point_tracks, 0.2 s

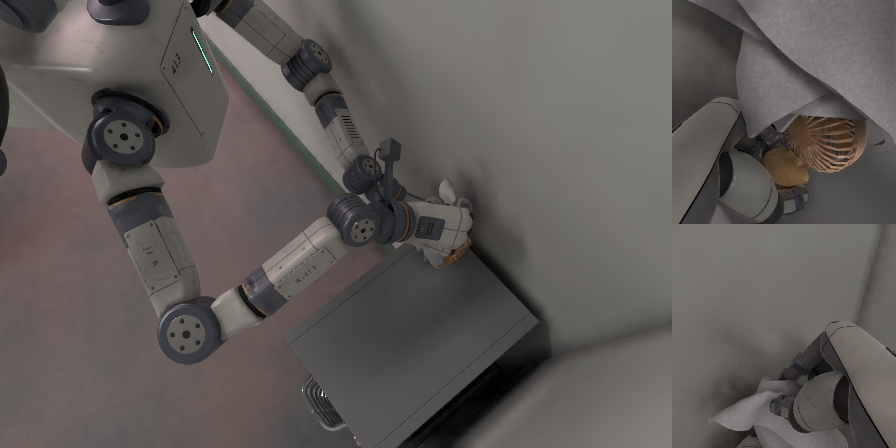R 201 -25 729, 42 -19 88, 88 31 -35, 0, tips 11 38 125, 16 55 126, 6 45 63, -11 43 56, -22 42 51. L 207 58 873, 29 91 28, -96 29 3, 21, tips 17 -22 124, 15 -72 125, 6 -45 63, -10 -43 56, -22 -41 51. Camera 855, -7 -39 -92
0: (440.2, 221.8, 0.623)
1: (449.5, 206.3, 0.733)
2: (461.2, 209.9, 0.726)
3: (0.011, 0.038, 0.125)
4: (0.016, 0.055, 0.126)
5: (0.006, 0.045, 0.063)
6: (-0.011, 0.043, 0.056)
7: (-0.022, 0.042, 0.051)
10: (424.5, 196.1, 0.839)
11: (428.5, 255.0, 0.873)
12: (448.4, 248.9, 0.872)
13: (0.017, -0.022, 0.124)
14: (0.015, -0.072, 0.125)
15: (0.006, -0.045, 0.063)
16: (-0.010, -0.043, 0.056)
17: (-0.022, -0.041, 0.051)

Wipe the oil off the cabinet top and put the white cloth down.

0: (446.2, 231.0, 0.607)
1: (451.5, 207.9, 0.716)
2: (463.4, 212.2, 0.710)
3: (0.020, 0.078, 0.103)
4: (0.025, 0.013, 0.100)
10: (424.5, 196.6, 0.840)
11: (431.9, 254.2, 0.875)
12: (444.6, 250.4, 0.874)
13: (0.019, -0.056, 0.112)
14: (0.020, -0.039, 0.113)
16: (-0.011, -0.043, 0.055)
17: (-0.021, -0.041, 0.052)
